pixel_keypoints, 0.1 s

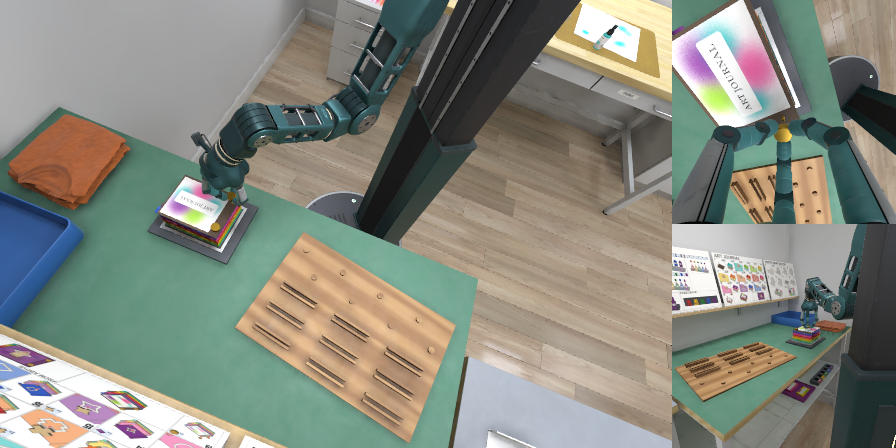R -251 -70 822, -15 43 89, 95 -18 25, 16, tips 0 -17 152, 13 8 152, -14 8 152. Base. Camera 863, 15 -43 -89

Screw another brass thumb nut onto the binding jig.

R387412503390456505399454500t500513494i485489491m515489491 B500500500
